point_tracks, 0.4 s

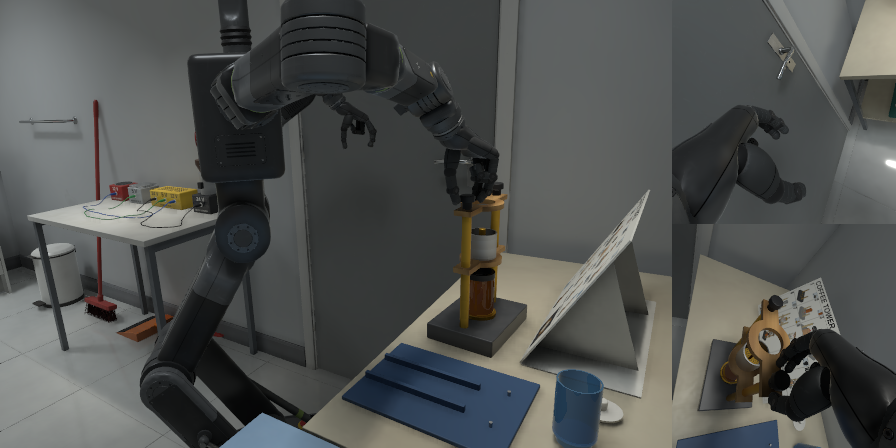R 246 -53 886, 5 97 26, 91 -15 39, 35, tips 14 22 124, 24 72 126, 6 72 125, -10 40 65, -21 39 58. L 71 -260 1526, 5 96 26, -97 11 -22, 70, tips 15 -4 124, 24 -89 126, 6 -90 126, -10 -40 66, -22 -39 59. Base. Camera 503, -5 -96 -27
0: (467.8, 129.9, 0.855)
1: (454.3, 196.6, 0.875)
2: (477.5, 193.0, 0.897)
3: (0.014, 0.022, 0.124)
4: (0.024, 0.072, 0.126)
5: (0.006, 0.072, 0.125)
6: (-0.010, 0.040, 0.065)
7: (-0.021, 0.039, 0.058)
10: (355.3, 104.6, 1.494)
11: (343.4, 143.8, 1.516)
12: (370.1, 141.7, 1.536)
13: (0.015, -0.004, 0.124)
14: (0.024, -0.089, 0.126)
15: (0.006, -0.090, 0.126)
16: (-0.010, -0.040, 0.066)
17: (-0.022, -0.039, 0.059)
base: (0.000, 0.000, 0.000)

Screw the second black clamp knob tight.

0: (468.3, 129.7, 0.853)
1: (463.0, 197.6, 0.862)
2: (470.4, 191.6, 0.908)
3: (0.014, 0.023, 0.124)
5: (0.006, 0.072, 0.126)
6: (-0.010, 0.040, 0.066)
7: (-0.022, 0.039, 0.059)
10: (355.5, 104.6, 1.495)
11: (343.5, 143.8, 1.516)
12: (370.3, 141.8, 1.536)
16: (-0.010, -0.040, 0.065)
17: (-0.021, -0.039, 0.059)
